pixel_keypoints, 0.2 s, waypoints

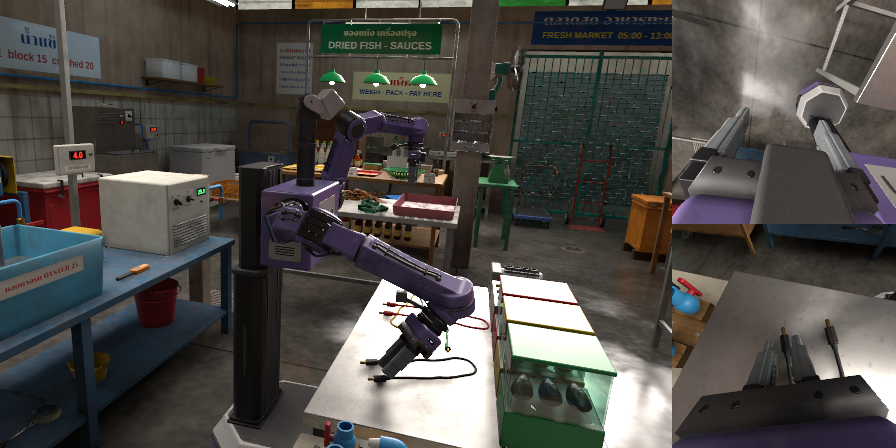R 111 307 1014, -69 73 4, -18 -23 96, 23. L 316 -181 1945, -5 97 22, -25 21 -95, 94. Base. Camera 1357, 5 -97 -22

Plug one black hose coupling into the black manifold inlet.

R586661503 L578389500 B500500500
